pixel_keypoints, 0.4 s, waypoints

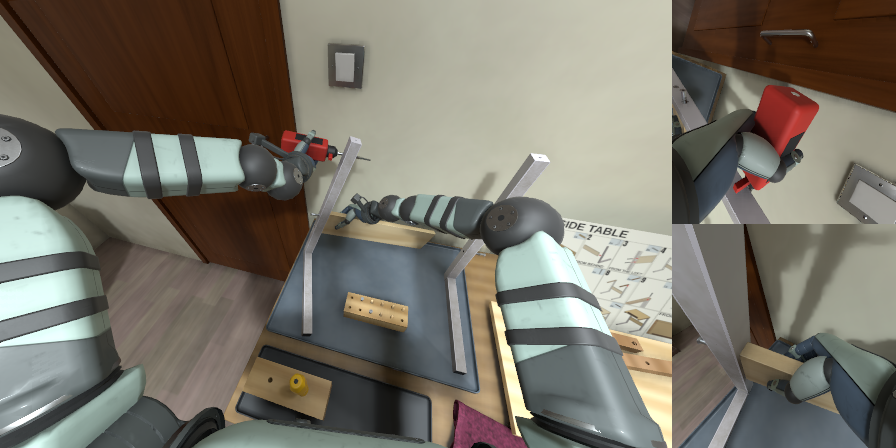R 4 -1 722, -75 56 34, -1 -53 85, 11, tips 10 25 104, 17 46 104, 2 51 106, -11 54 101. L -53 -213 552, 41 -86 29, 18 -24 -95, 10, tips 18 -27 101, 19 -52 104, 3 -47 101, -9 -55 101. Base. Head 6 48. Camera 699, 0 -67 -74

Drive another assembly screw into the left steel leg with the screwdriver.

R531470486500502505500496491t516548467i499478487m503480488r500493497 L449421507473362516472369499t503466483i495533483m500503498r500507498 B500500500
